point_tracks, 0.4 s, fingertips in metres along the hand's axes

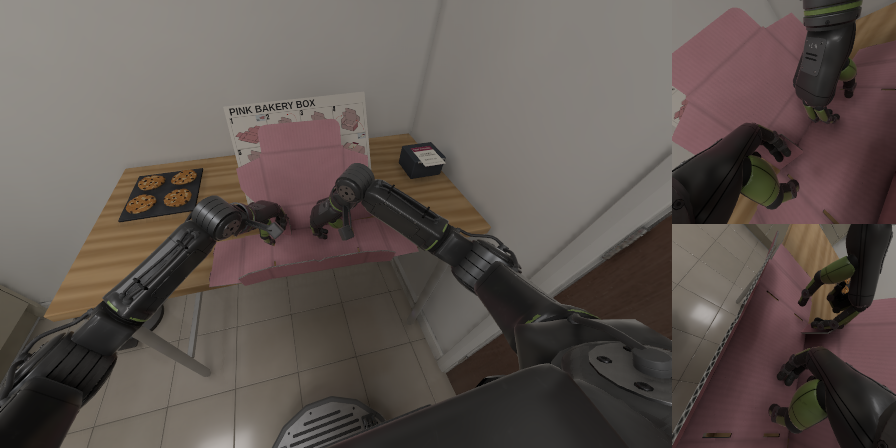R -9 25 701, 27 46 84, -96 6 28, 34, tips 15 22 124, 24 72 125, 6 71 125, -10 41 66, -22 39 60. L -160 25 666, 5 58 81, -30 78 -55, 34, tips 15 -22 124, 23 -71 126, 6 -71 125, -10 -40 66, -22 -39 60. Base. Head -17 48. Camera 1421, 0 -67 -74
0: (317.7, 210.5, 0.600)
1: (341.2, 231.5, 0.693)
2: (322.8, 232.4, 0.708)
3 thumb: (0.015, 0.022, 0.124)
4 index: (0.024, 0.072, 0.125)
5 middle: (0.006, 0.071, 0.125)
6 ring: (-0.010, 0.041, 0.066)
7 little: (-0.022, 0.039, 0.060)
10: (262.3, 203.1, 0.569)
11: (270.6, 240.6, 0.651)
12: (279.4, 224.4, 0.681)
13 thumb: (0.015, -0.022, 0.124)
14 index: (0.023, -0.071, 0.126)
15 middle: (0.006, -0.071, 0.125)
16 ring: (-0.010, -0.040, 0.066)
17 little: (-0.022, -0.039, 0.060)
base: (0.000, 0.000, 0.000)
head: (-0.291, 0.832)

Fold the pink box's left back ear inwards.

0: (317.8, 211.7, 0.604)
1: (342.4, 232.3, 0.697)
2: (322.6, 233.3, 0.714)
3 thumb: (0.015, 0.022, 0.125)
4 index: (0.024, 0.081, 0.127)
7 little: (-0.021, 0.039, 0.060)
10: (268.0, 203.3, 0.578)
11: (276.3, 238.8, 0.664)
12: (284.1, 222.4, 0.692)
13 thumb: (0.015, -0.023, 0.124)
14 index: (0.024, -0.071, 0.126)
15 middle: (0.006, -0.072, 0.125)
17 little: (-0.021, -0.039, 0.060)
